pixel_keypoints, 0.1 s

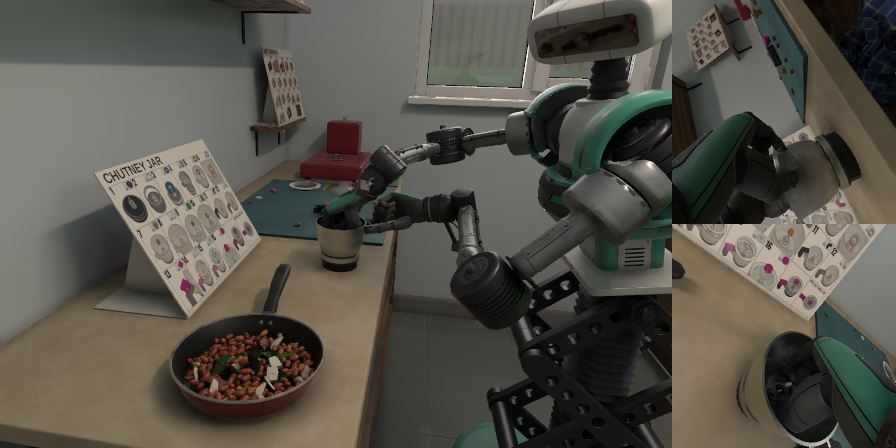R 11 41 1084, 1 92 39, -91 -15 38, 26, tips 15 18 124, 15 76 126, 6 44 73, -10 39 63, -21 40 58. L 79 8 1092, -93 34 -15, 26 31 -91, 12, tips 15 -28 124, 15 -65 125, 7 -45 63, -10 -42 56, -22 -41 51. Base. Camera 1244, 3 -95 -32

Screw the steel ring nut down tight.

R505453500514525509495525491t500499500i500499500m500500502r500500502l500500501 L578478500534506505531501495t504465485i507534484m500500500r500500500l500500500
